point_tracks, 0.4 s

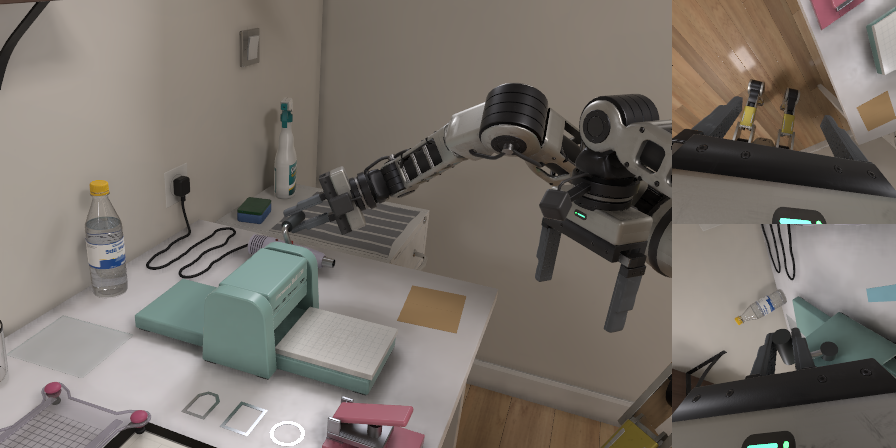R -78 -8 1155, -93 37 9, 38 90 22, 22. L 289 84 752, -5 91 41, -38 -39 84, 110. Camera 616, 5 -91 -41
0: (353.4, 194.5, 1.144)
1: (288.2, 208.4, 1.150)
2: (297.2, 228.9, 1.160)
10: (598.9, 200.4, 0.703)
11: (541.3, 268.6, 0.807)
12: (617.6, 322.0, 0.698)

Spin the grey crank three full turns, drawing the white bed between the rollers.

0: (326.6, 222.5, 1.186)
1: (264.4, 236.7, 1.193)
2: (272.1, 254.0, 1.201)
10: (598.1, 200.5, 0.703)
11: (540.7, 268.8, 0.807)
12: (616.9, 322.1, 0.698)
